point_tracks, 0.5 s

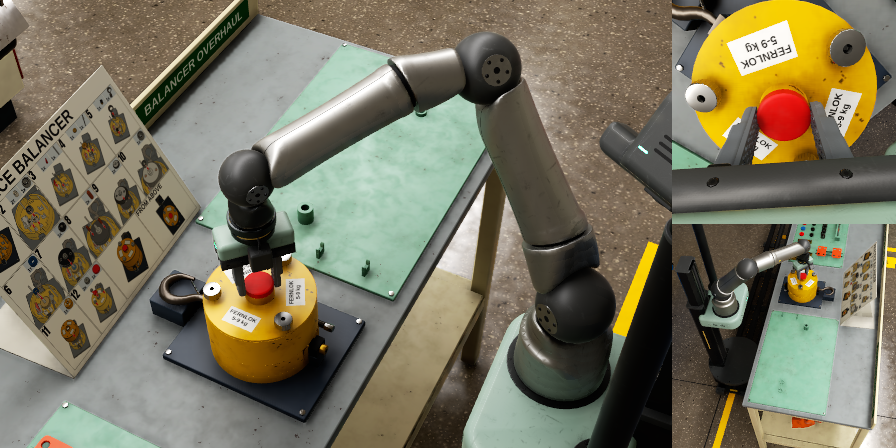R -118 88 1481, 1 67 74, 95 -24 21, 44. Camera 2236, -1 -67 -74
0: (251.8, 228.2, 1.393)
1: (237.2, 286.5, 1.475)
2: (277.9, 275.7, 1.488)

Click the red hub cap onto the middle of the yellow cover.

0: (251.8, 228.3, 1.392)
1: (228.8, 288.7, 1.472)
2: (286.0, 273.6, 1.491)
